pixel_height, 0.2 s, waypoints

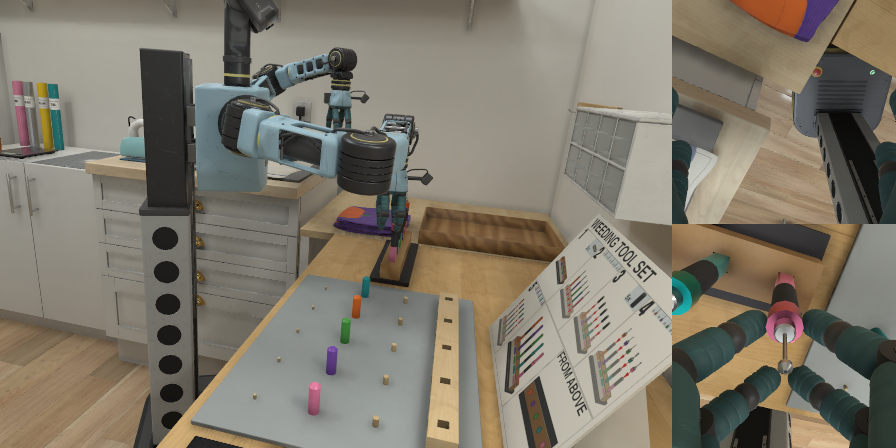R 146 322 1074, 0 100 0, 6 0 -100, 17, tips 18 -16 131, 19 17 131, -19 10 129, -19 -10 129. L 16 168 1495, 0 100 0, 21 0 -98, 112, tips 19 66 131, 19 -66 131, -19 -66 131, -19 66 131. Base. Camera 466, 2 29 96, 100 -6 0

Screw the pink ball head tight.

R388223145500501500509t500495500i500505500m500506501r500493501 L337133299 B500500500
